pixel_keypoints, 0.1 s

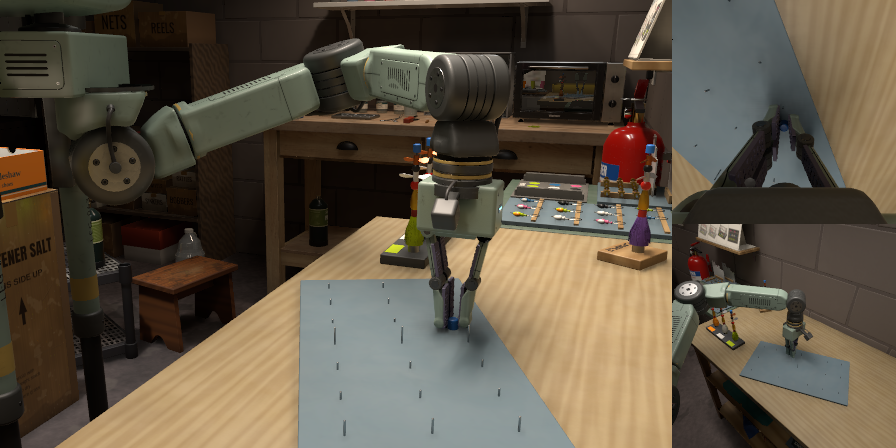R 135 96 748, -1 97 25, 92 10 -37, 11. Base. Camera 310, 0 -97 -25

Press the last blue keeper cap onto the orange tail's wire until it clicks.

R622431506609584503626588508
